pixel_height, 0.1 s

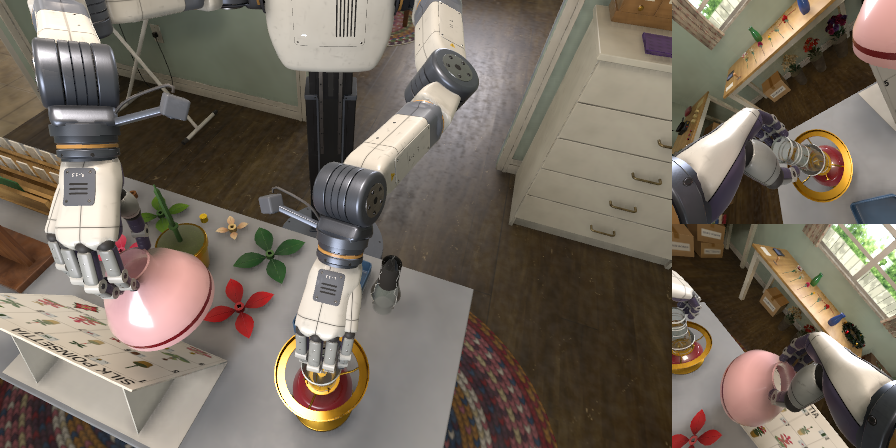R -250 415 283, 3 100 0, 0 0 -100, 48, tips 15 16 124, 21 77 125, 4 82 125, -12 75 121, -28 77 109. L -17 540 241, 2 100 0, 27 0 96, 49, tips 15 -15 124, 21 -78 126, 4 -79 126, -12 -79 122, -27 -81 110. Base. Camera 829, 1 77 64, 100 -1 0

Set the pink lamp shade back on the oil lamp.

R138261416500499501485t499517497i500495499m500491498r500498500l500500500 L318329306500500501510t500507500i500492500m500493500r500492500l500493499 B500500500
